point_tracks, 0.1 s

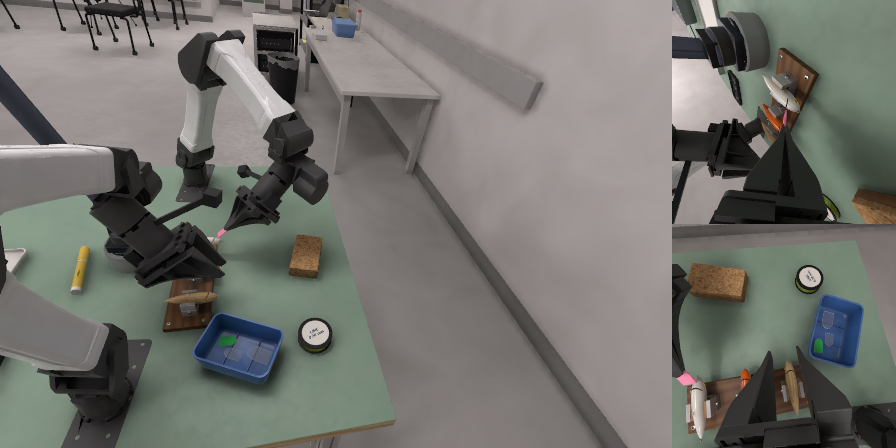R -207 75 584, 49 69 53, 22 49 -84, 32. L -231 4 709, -62 78 -7, 59 52 61, 0. Camera 567, 11 -76 -64
0: (166.4, 217.7, 0.520)
1: (219.1, 256.6, 0.605)
2: (216.7, 274.2, 0.562)
10: (262.7, 181.6, 0.717)
11: (231.2, 227.2, 0.716)
12: (223.7, 222.3, 0.703)

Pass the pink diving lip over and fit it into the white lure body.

0: (166.4, 217.8, 0.520)
1: (219.1, 256.8, 0.605)
2: (216.7, 274.3, 0.562)
10: (261.9, 182.4, 0.717)
11: (230.2, 227.9, 0.716)
12: (222.8, 223.1, 0.703)
